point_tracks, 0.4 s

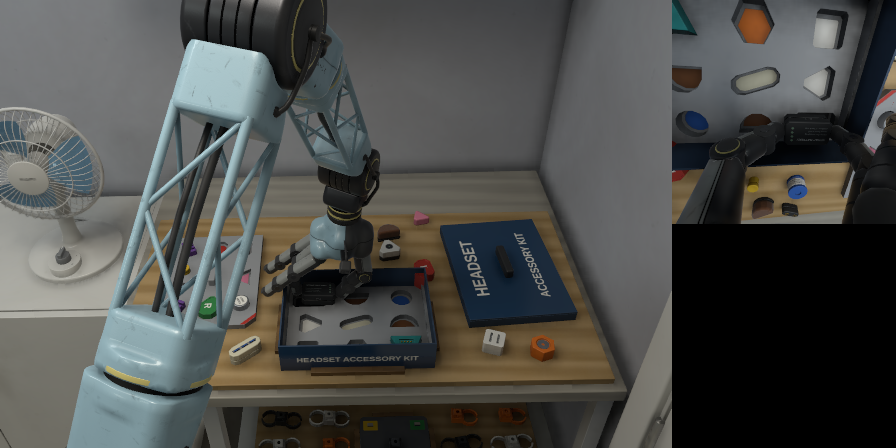R 0 122 1258, -8 78 63, -100 -6 -5, 59, tips 0 -11 175, 30 126 155, 0 72 177, -30 127 155. Base. Camera 943, -3 -78 -63
0: (340.2, 239.0, 1.183)
1: (355.7, 288.2, 1.260)
2: (314.0, 285.9, 1.256)
3: (0.000, -0.011, 0.175)
4: (0.030, 0.126, 0.155)
5: (0.000, 0.072, 0.177)
6: (-0.030, 0.127, 0.155)
base: (0.000, 0.000, 0.000)

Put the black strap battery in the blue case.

0: (340.0, 239.3, 1.182)
1: (359.7, 288.7, 1.260)
2: (309.7, 286.0, 1.255)
3: (0.000, -0.021, 0.175)
4: (0.030, 0.126, 0.156)
5: (0.000, 0.079, 0.177)
6: (-0.030, 0.128, 0.154)
